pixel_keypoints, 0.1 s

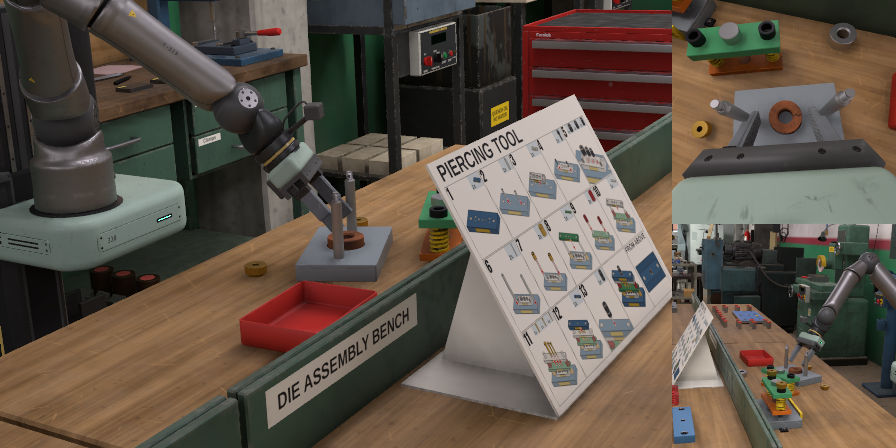R 4 -11 1707, 67 73 11, -17 29 -94, 69. Base. Camera 552, -5 -96 -29

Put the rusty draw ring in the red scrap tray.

R452412502
